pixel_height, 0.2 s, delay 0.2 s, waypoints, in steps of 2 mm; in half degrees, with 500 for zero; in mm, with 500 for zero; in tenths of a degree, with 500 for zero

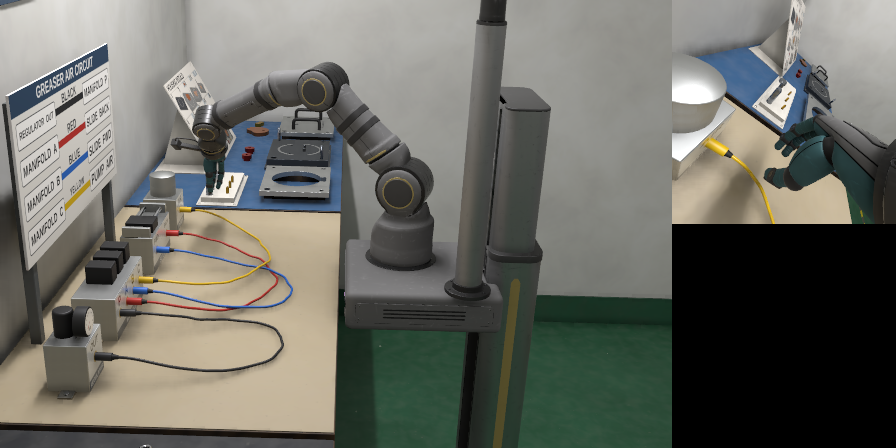R -286 630 1901, -8 100 1, 17 0 99, 26, tips 13 20 105, 20 58 105, 5 59 105. Base. Camera 1558, 1 35 93, 100 -3 0

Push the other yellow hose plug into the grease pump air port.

R231175479500500499499t500500500i500500500m500500500 B500500500
